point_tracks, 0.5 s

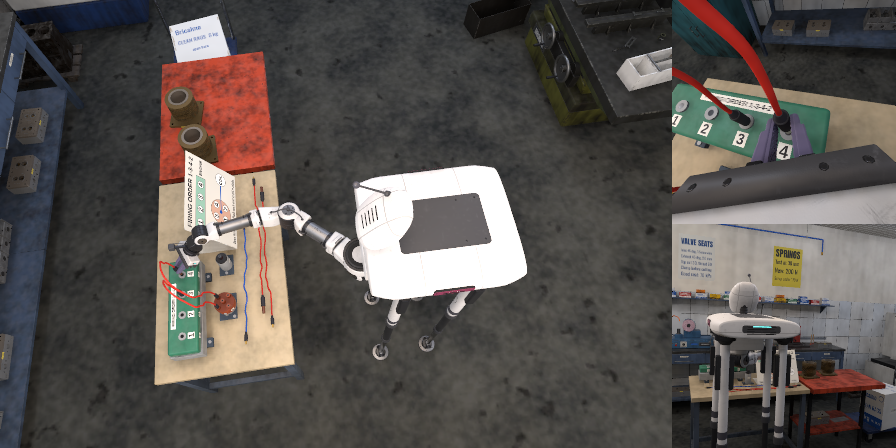R -671 189 1935, -58 65 49, -54 -76 37, 19. Base. Camera 2018, -3 -42 -91
0: (189.0, 249.9, 1.876)
1: (179.1, 271.0, 1.928)
2: (175.4, 263.8, 1.942)
base: (0.000, 0.000, 0.000)

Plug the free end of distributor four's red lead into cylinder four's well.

0: (190.1, 251.2, 1.887)
1: (179.3, 270.5, 1.943)
2: (177.4, 266.7, 1.950)
